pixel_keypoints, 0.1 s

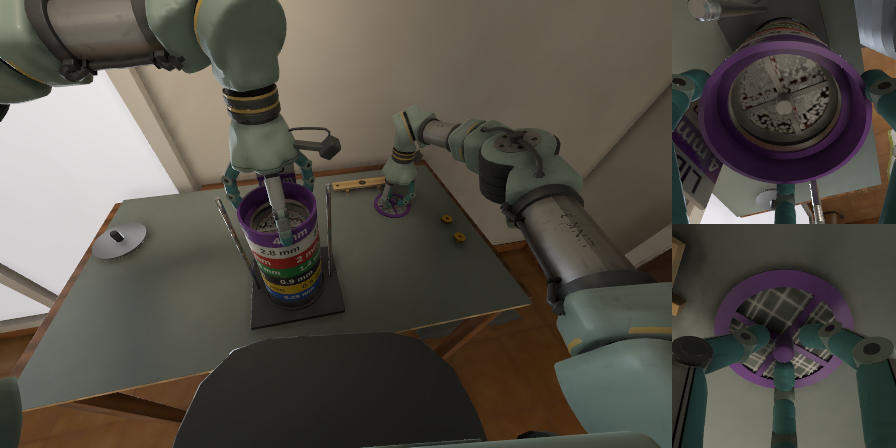R 177 -73 760, 0 68 73, 24 71 -66, 28, tips 0 -21 147, 19 11 147, -19 11 147. L -95 -28 400, 0 68 73, 33 69 -65, 119, tips 0 69 148, 58 -32 148, -59 -32 147. Base. Head -3 47. Camera 538, 0 -68 -73

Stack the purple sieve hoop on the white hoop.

R563415500554457496558469504t500505500i497498500m503497500 L425370501450522498434435504t500501500i502499500m499499500 B500500500
